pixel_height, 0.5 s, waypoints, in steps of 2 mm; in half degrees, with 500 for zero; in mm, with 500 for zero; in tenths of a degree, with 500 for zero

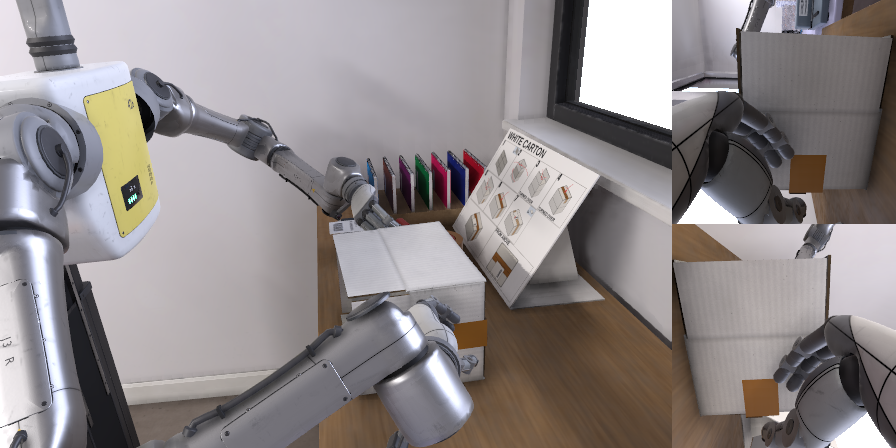R 130 442 580, 65 56 52, -44 -29 85, 40, tips 14 22 134, 25 79 135, 6 79 135, -11 79 131. L 94 442 949, 73 56 -39, 27 28 92, 40, tips 14 -22 134, 24 -79 136, 6 -79 135, -11 -80 132. Base. Camera 1365, -3 38 92, 100 9 0

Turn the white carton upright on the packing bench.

R456342464502500479501t500500500i500500500m500500500r500501500 L399237464502499478501t500501500i500501500m500500500r500500500 B500500500
